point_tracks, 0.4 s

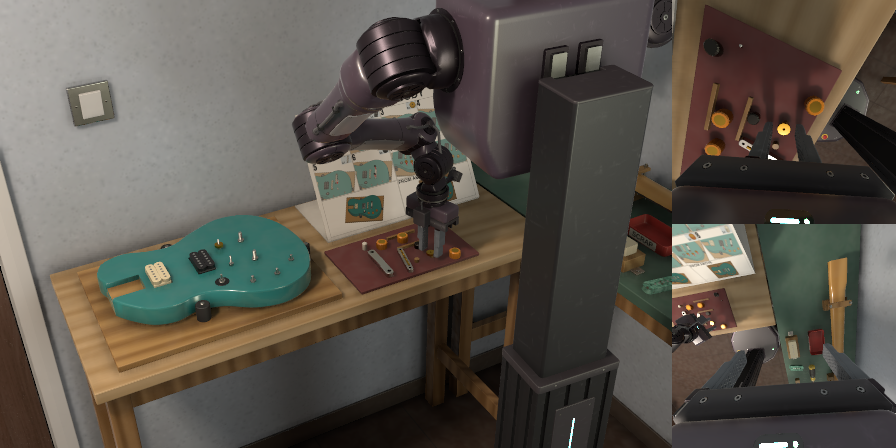R 511 -350 1749, 3 85 52, 93 -22 30, 110. L 210 52 1831, 3 85 52, 70 35 -62, 32. Base. Camera 1045, -3 -85 -52
0: (583.8, 0.7, 1.686)
1: (550.7, 62.1, 1.729)
2: (602.3, 52.1, 1.768)
10: (431.4, 199.6, 1.768)
11: (439.0, 251.0, 1.815)
12: (420.9, 242.3, 1.847)
base: (0.000, 0.000, 0.000)

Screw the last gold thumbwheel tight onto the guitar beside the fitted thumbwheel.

10: (431.3, 201.5, 1.771)
11: (433.2, 250.1, 1.827)
12: (426.2, 246.7, 1.839)
